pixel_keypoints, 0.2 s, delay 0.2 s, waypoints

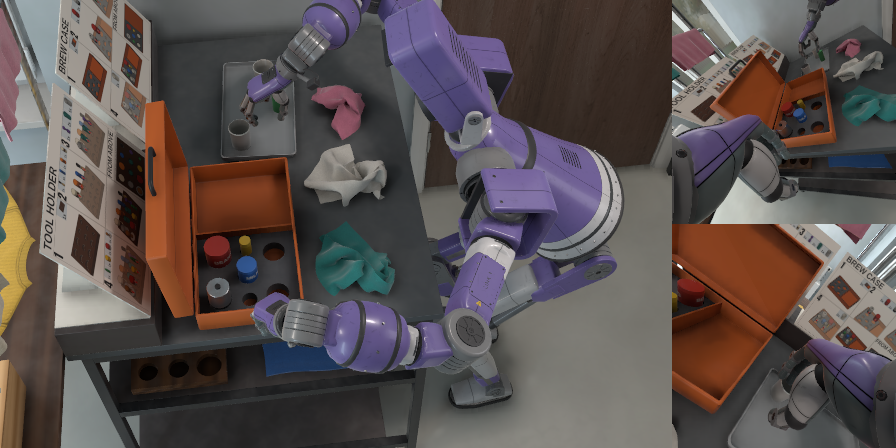R -156 -244 2147, 1 59 81, -99 12 -7, 44, tips 15 17 124, 24 77 125, 7 76 125, -10 40 66. L -96 201 1737, 2 59 81, 60 64 -48, 32, tips 15 -23 124, 21 -70 126, 4 -70 125, -12 -70 122. Base. Camera 2507, -2 -58 -81

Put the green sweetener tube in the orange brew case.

R433250520449305519424309519t500501500i501500500m500500500r500500500 L443610500455674501441648499t500501500m500500500r500499500 B500500500
